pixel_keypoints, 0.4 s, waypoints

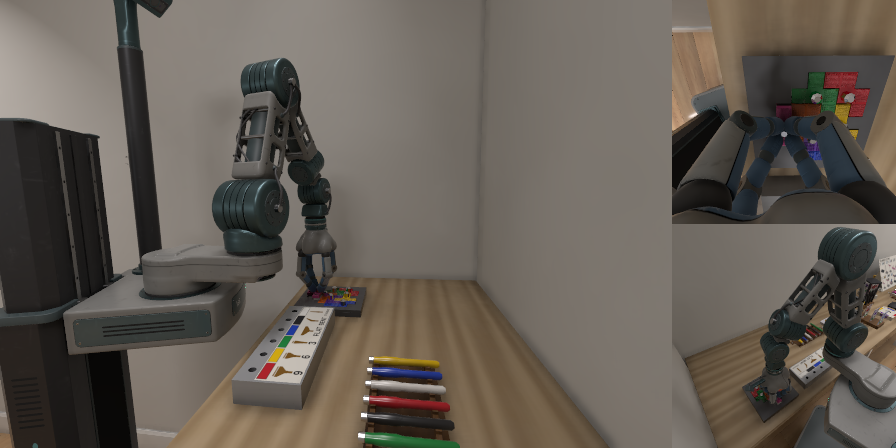R -51 170 917, 3 99 13, 57 9 -82, 9, tips 0 -13 157, 14 0 157, 0 14 157, -15 0 157. Base. Camera 340, -3 -99 -13

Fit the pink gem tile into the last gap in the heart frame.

R479530501479592497483595505t500506497i491500495m498490494r506500497 B500500500
